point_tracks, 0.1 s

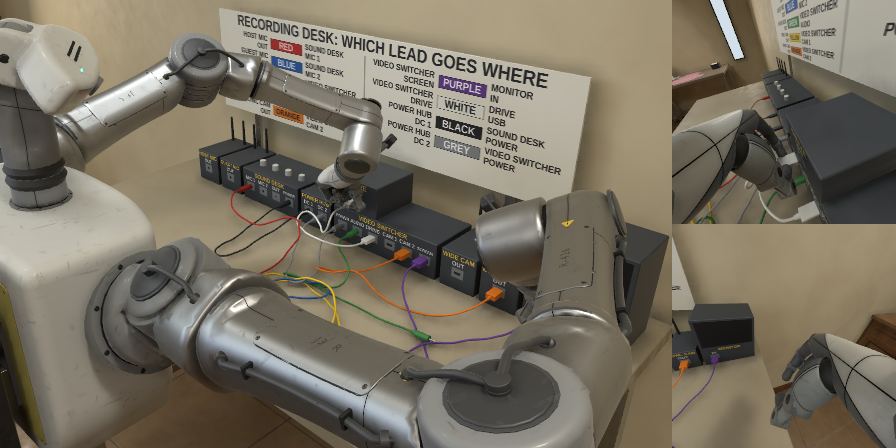R 284 126 894, -6 62 79, 99 -5 11, 10, tips 17 32 122, 18 69 124, 7 47 80, -11 43 71. L 30 -40 1481, 26 70 67, 73 31 -61, 3, tips 18 -38 122, 19 -65 123, 7 -49 68, -11 -46 60. Base. Camera 1609, 0 -89 -45
0: (581.1, 266.7, 0.800)
1: (539.1, 318.6, 0.893)
2: (560.7, 317.1, 0.896)
3: (0.017, 0.032, 0.122)
4: (0.018, 0.069, 0.124)
5: (0.007, 0.047, 0.080)
6: (-0.011, 0.043, 0.071)
10: (334.4, 163.3, 1.401)
11: (352.6, 206.4, 1.474)
12: (344.8, 203.3, 1.488)
13: (0.018, -0.038, 0.122)
14: (0.019, -0.065, 0.123)
15: (0.007, -0.049, 0.068)
16: (-0.011, -0.046, 0.060)
base: (0.000, 0.000, 0.000)

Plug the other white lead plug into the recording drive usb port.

0: (581.2, 266.7, 0.800)
1: (539.2, 318.7, 0.893)
2: (560.8, 317.1, 0.896)
6: (-0.011, 0.043, 0.072)
10: (335.6, 162.7, 1.404)
11: (353.2, 205.5, 1.477)
12: (346.4, 202.8, 1.489)
13: (0.023, -0.058, 0.113)
14: (0.022, -0.046, 0.113)
15: (0.007, -0.048, 0.067)
